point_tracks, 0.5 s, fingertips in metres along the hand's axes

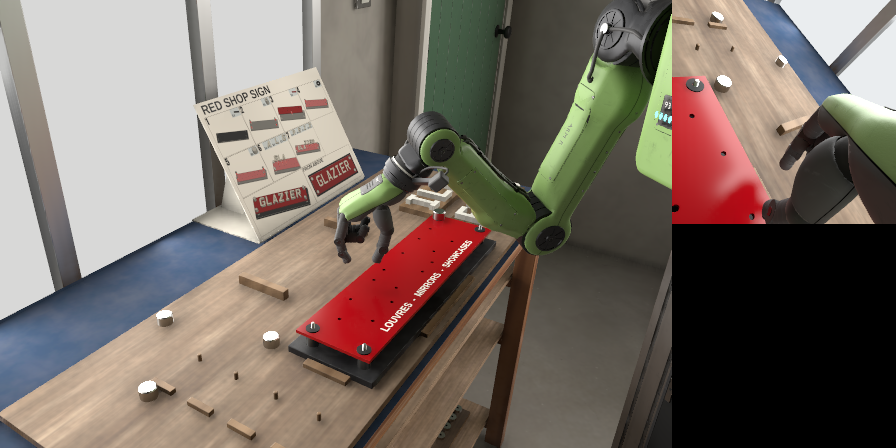R 42 52 962, -1 89 45, -100 0 -2, 19, tips 15 23 124, 15 71 125, 6 43 74, -10 41 66. Base. Camera 579, 1 -89 -45
0: (362.8, 187.4, 0.908)
1: (372.7, 254.7, 0.962)
2: (348.8, 254.8, 0.962)
3 thumb: (0.015, 0.023, 0.124)
4 index: (0.015, 0.071, 0.125)
5 middle: (0.006, 0.043, 0.074)
6 ring: (-0.010, 0.041, 0.066)
base: (0.000, 0.000, 0.000)

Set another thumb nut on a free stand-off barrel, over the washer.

0: (363.1, 187.6, 0.907)
1: (373.0, 254.9, 0.962)
2: (349.0, 254.9, 0.961)
4 index: (0.015, 0.070, 0.125)
6 ring: (-0.010, 0.041, 0.065)
base: (0.021, 0.002, 0.173)
